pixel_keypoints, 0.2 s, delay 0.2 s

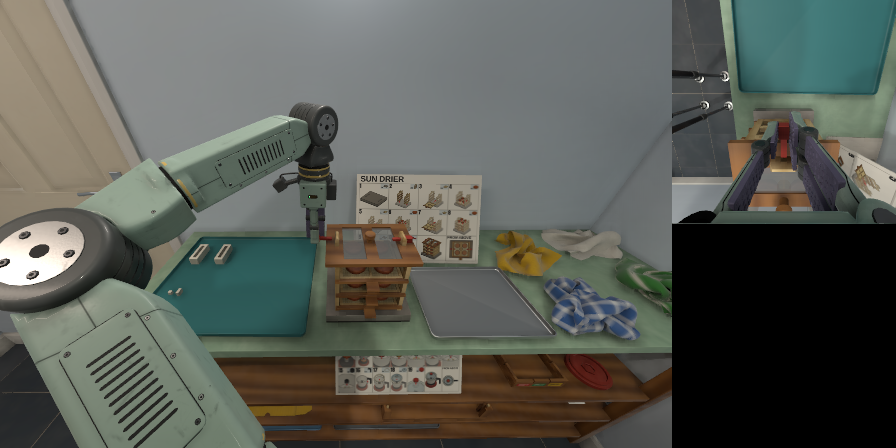R -50 24 542, -4 84 55, -1 -55 84, 13. Base. Camera 541, 0 -84 -55

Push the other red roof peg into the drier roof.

R481447504481518513481511493 B500500500
